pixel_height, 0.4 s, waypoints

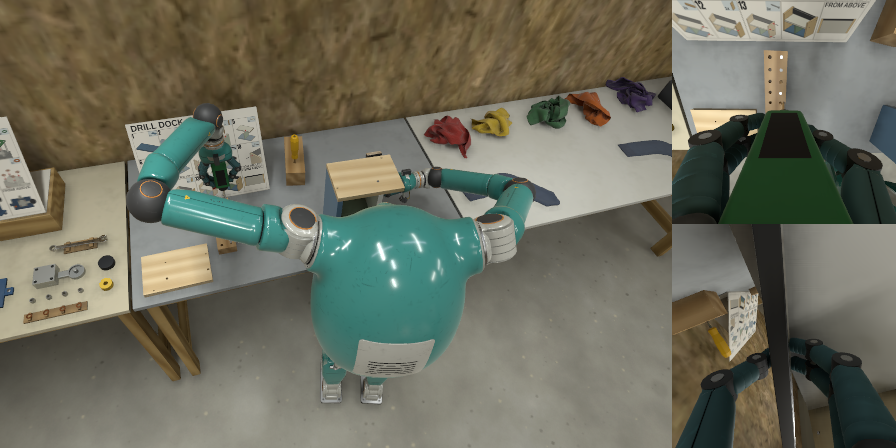R 200 1099 957, -97 -1 -24, 23 -30 -92, 9, tips 0 -14 145, 12 11 145, -12 12 145. L -279 989 862, 0 100 -1, 97 1 25, 35, tips 0 26 144, 12 -26 146, -12 -25 146. Base. Camera 1235, 5 81 58, 100 -7 0

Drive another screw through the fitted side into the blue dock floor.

R372185136500499500491t500539471i500465479m500470482 L219191186501500500486t500457475i500535484m500535484 B500500500
